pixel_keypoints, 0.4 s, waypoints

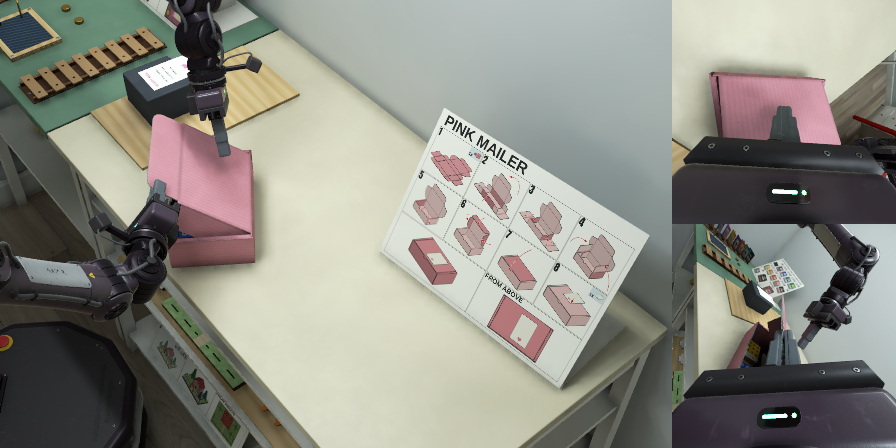R -309 -60 1588, -1 -69 72, 59 -59 -56, 2. L -208 -139 1700, 17 92 36, 6 36 -93, 0. Base. Camera 2090, 0 -69 -73

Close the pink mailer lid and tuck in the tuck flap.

R313520500320452499325443501 L381335482389434480388429481 B500500500
